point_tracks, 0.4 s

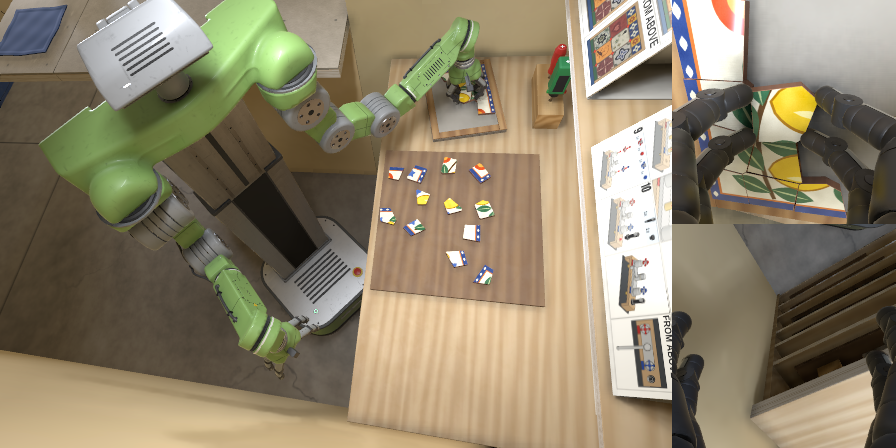R -110 319 1077, 18 38 91, 60 -78 21, 126, tips 18 -74 147, 18 74 147, -18 74 147, -18 -74 147. L 420 -420 1346, 31 36 88, -95 17 26, 43, tips 18 29 146, 18 -30 146, -18 -30 146, -18 21 146. Base. Camera 2050, -18 -38 -91
0: (278.5, 340.3, 0.968)
1: (274.8, 370.2, 1.062)
2: (309.6, 322.9, 1.092)
3: (0.018, -0.074, 0.147)
4: (0.018, 0.074, 0.147)
5: (-0.018, 0.074, 0.147)
6: (-0.018, -0.074, 0.147)
10: (463.5, 67.6, 1.241)
11: (455.0, 95.6, 1.354)
12: (475.0, 90.7, 1.338)
13: (0.018, 0.029, 0.146)
14: (0.018, -0.030, 0.146)
15: (-0.018, -0.030, 0.146)
16: (-0.018, 0.021, 0.146)
base: (0.000, 0.000, 0.000)

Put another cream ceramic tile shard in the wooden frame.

10: (463.4, 67.6, 1.241)
11: (454.6, 95.7, 1.355)
12: (475.2, 90.6, 1.338)
13: (0.018, 0.030, 0.146)
14: (0.018, -0.031, 0.146)
15: (-0.018, -0.031, 0.146)
16: (-0.018, 0.023, 0.146)
